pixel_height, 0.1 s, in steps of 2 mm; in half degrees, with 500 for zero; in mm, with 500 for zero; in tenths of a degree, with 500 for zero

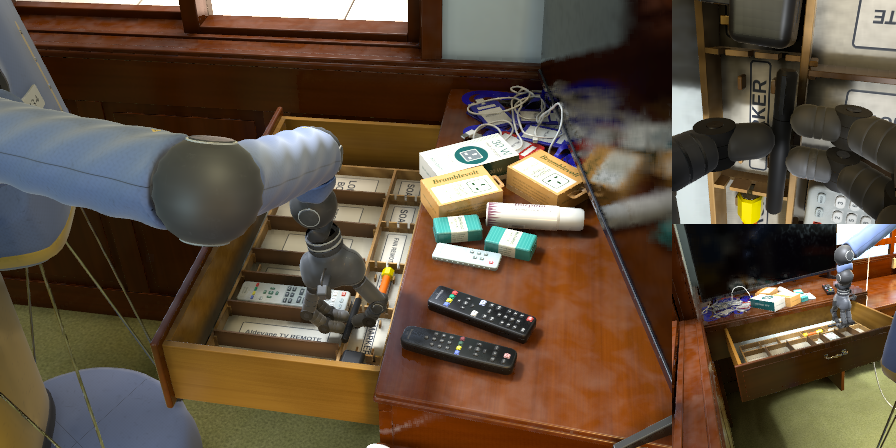R -47 1089 1130, 17 99 -4, -96 17 21, 8, tips 0 -18 158, 15 13 159, -15 12 160. Base. Camera 1823, -4 61 79, 100 7 0

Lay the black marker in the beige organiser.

R349326365500500500492t500503499i500499500m500498499 B500500500
